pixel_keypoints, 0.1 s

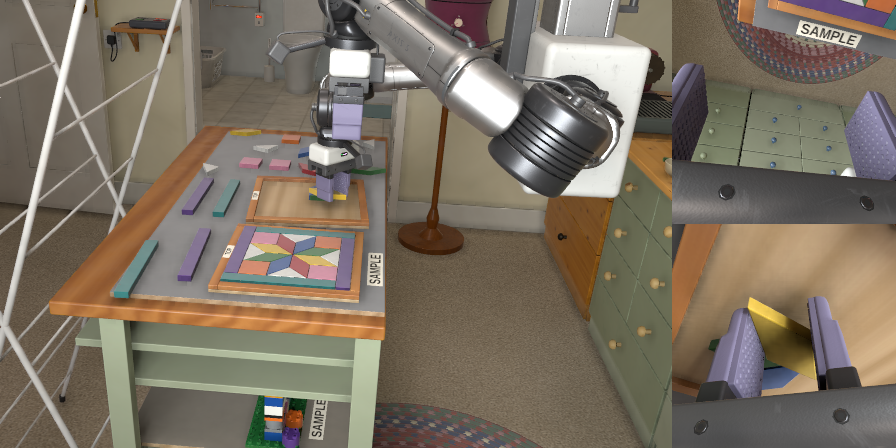R -7 -66 1386, -4 91 41, -71 26 -65, 32. L 15 -148 968, -4 91 41, 2 -41 91, 94. Base. Camera 1419, 5 -91 -41

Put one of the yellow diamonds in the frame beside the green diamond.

R499367498505448497489455500 L514215500
